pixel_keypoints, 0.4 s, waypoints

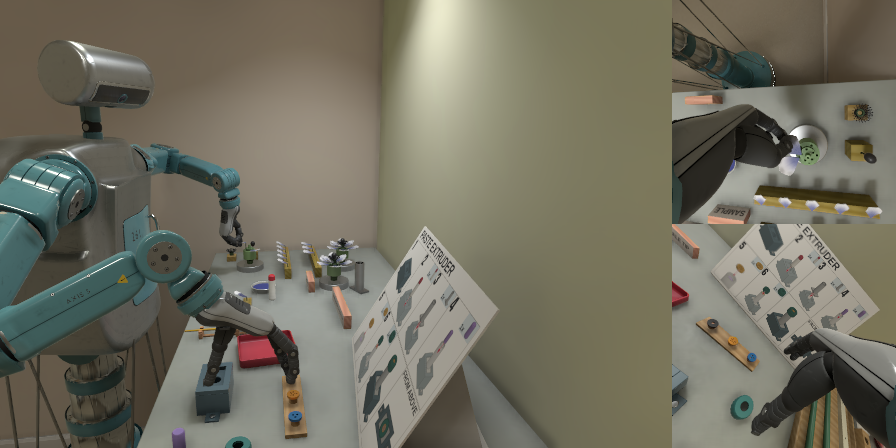R -128 225 641, -1 97 22, 99 -3 17, 96, tips 15 -12 123, 21 106 124, 4 106 125. L -315 51 1458, 46 53 71, 45 -83 33, 0, tips 22 -58 117, 21 -67 126, 5 -35 77. Base. Camera 1356, 1 -97 -22

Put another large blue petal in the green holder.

R411611500 L384501503t500497498i500504499m500501500
